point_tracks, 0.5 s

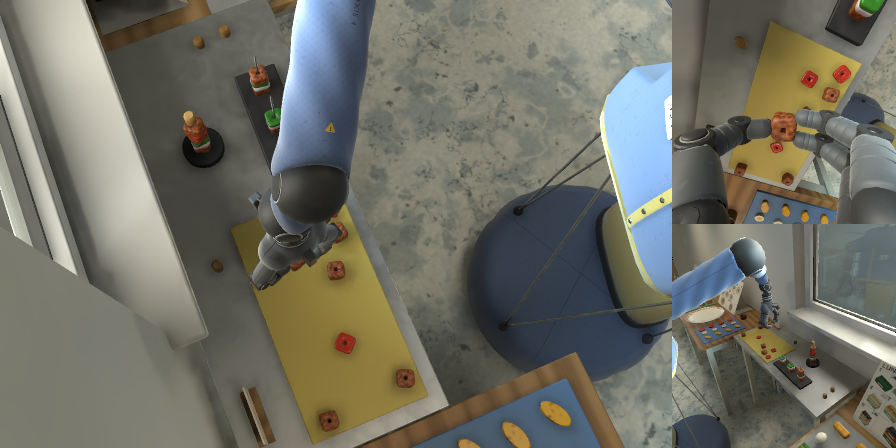R -67 58 1218, -1 28 96, 76 -62 19, 24, tips 0 -25 158, 15 22 160, -15 22 160. Base. Camera 1342, 0 -28 -96
0: (291.3, 239.2, 1.103)
1: (284.0, 266.8, 1.214)
2: (304.8, 250.0, 1.223)
3: (0.000, -0.025, 0.158)
4: (0.015, 0.022, 0.160)
5: (-0.015, 0.022, 0.160)
base: (0.000, 0.000, 0.000)

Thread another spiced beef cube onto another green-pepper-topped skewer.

0: (277.7, 156.1, 1.108)
1: (275.0, 186.9, 1.221)
2: (290.2, 178.1, 1.226)
3: (0.000, -0.020, 0.156)
4: (0.015, 0.019, 0.159)
5: (-0.015, 0.018, 0.159)
